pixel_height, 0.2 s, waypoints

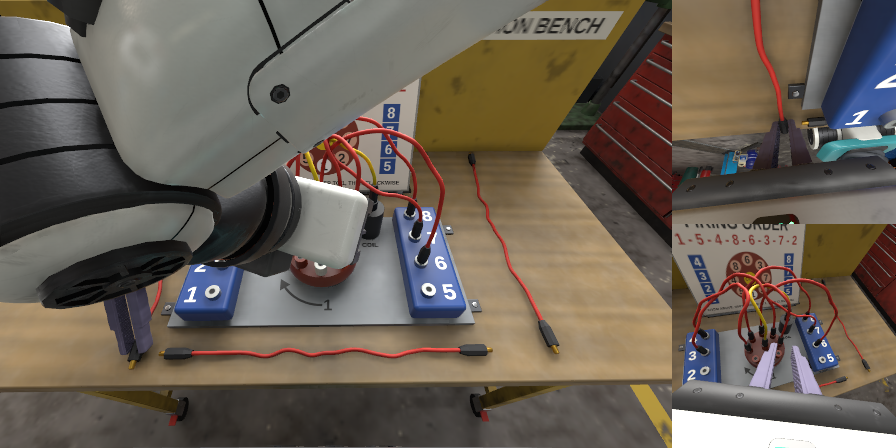R -6 250 219, 27 76 60, 93 -4 -37, 27. L -325 468 139, 7 77 -64, 99 0 11, 16. Base. Head 0 50. Camera 492, 0 77 64, 100 0 0

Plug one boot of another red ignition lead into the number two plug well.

R330200277488505501500 L131337042506505495484
